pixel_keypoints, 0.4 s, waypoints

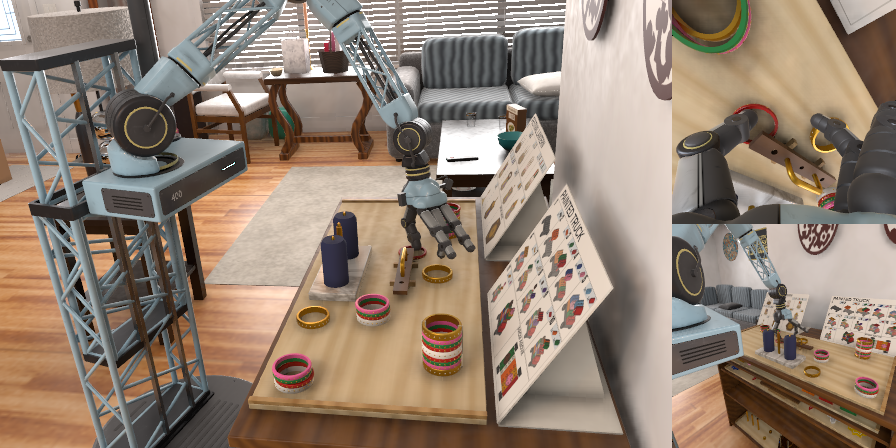R 230 55 1539, 17 95 26, 50 14 -85, 73, tips 0 -48 175, 30 122 159, 0 48 178, -30 125 157. Base. Camera 723, -7 -91 -40

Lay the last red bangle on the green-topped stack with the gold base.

R589455518583519519608528515t500497501i500503497m500500500r500499500 B500500500
